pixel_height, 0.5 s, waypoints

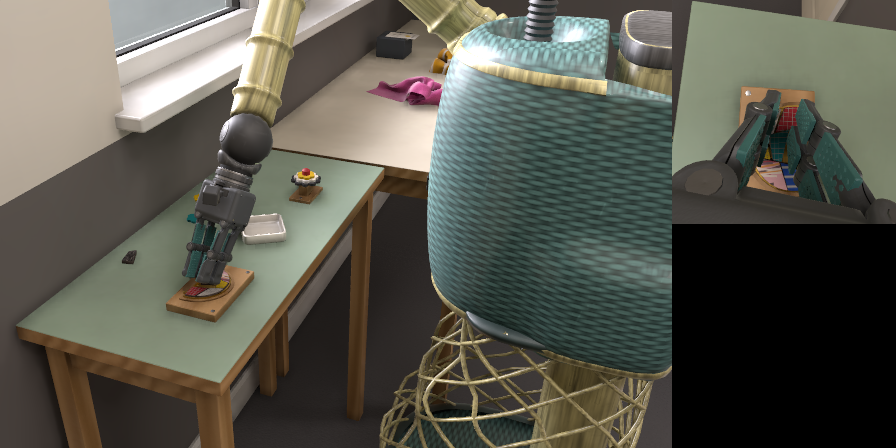R -213 618 961, -30 84 -46, -84 0 55, 19. Camera 680, 1 48 88, 100 -2 0

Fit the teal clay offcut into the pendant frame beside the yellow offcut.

R202271058500500500496
